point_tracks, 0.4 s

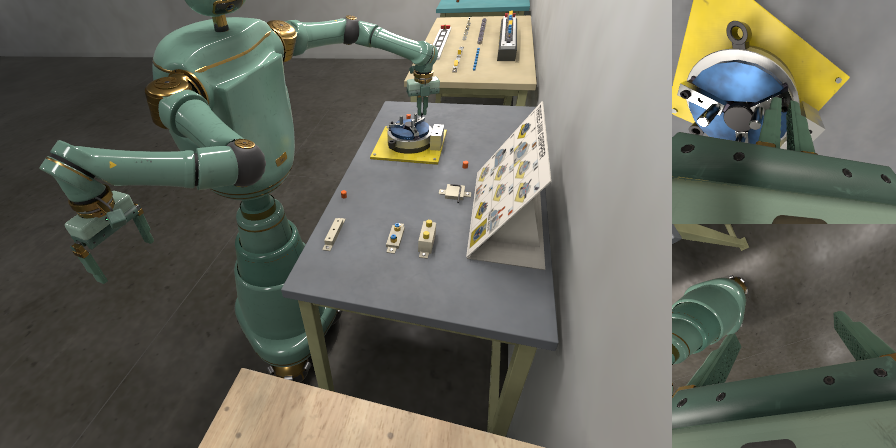R -422 64 830, 10 77 63, -44 60 -67, 110. L 324 -423 1563, 10 77 63, 99 -10 -3, 9. Base. Camera 805, -10 -77 -63
0: (96.3, 207.5, 0.754)
1: (148.0, 235.1, 0.873)
2: (97.1, 277.7, 0.787)
10: (422.2, 79.0, 1.488)
11: (424.8, 110.2, 1.563)
12: (417.2, 111.0, 1.564)
base: (0.000, 0.000, 0.000)

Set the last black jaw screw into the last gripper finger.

0: (96.3, 207.5, 0.754)
1: (147.9, 235.1, 0.873)
2: (97.1, 277.7, 0.787)
10: (422.2, 80.9, 1.492)
11: (423.7, 112.0, 1.567)
12: (418.4, 112.5, 1.568)
